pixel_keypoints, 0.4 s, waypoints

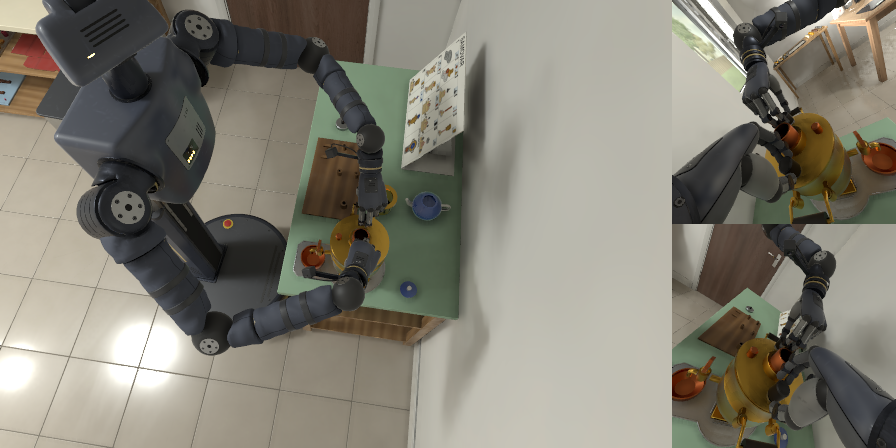R 56 92 1115, 5 22 97, 32 -93 19, 32, tips 15 23 124, 24 71 125, 6 70 125, -10 40 66, -22 39 60. L 77 -21 1166, -1 57 82, -6 -82 56, 20, tips 14 -30 124, 24 -65 125, 7 -64 125, -10 -43 56, -22 -42 51. Base. Camera 1313, 1 -40 -92

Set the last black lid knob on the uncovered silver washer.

R522540499519561500521538499t501506499i500496499m500496499r500500498l501500499 L525446502523477503528497499t501505500i500496500m500496500r499500500l500500500 B500500500
